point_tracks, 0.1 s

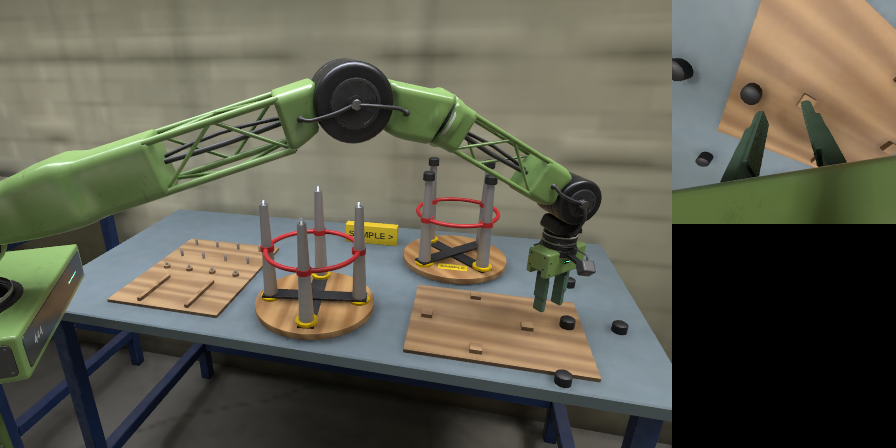R 443 171 972, 2 93 37, -88 19 -43, 44. Base. Camera 584, -2 -93 -37
0: (555.7, 252.9, 0.928)
1: (556.9, 300.7, 0.986)
2: (536.1, 308.8, 0.959)
base: (0.000, 0.000, 0.000)

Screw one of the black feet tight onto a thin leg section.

0: (556.4, 253.8, 0.928)
1: (557.5, 301.6, 0.986)
2: (536.7, 309.7, 0.958)
base: (0.033, -0.009, 0.000)
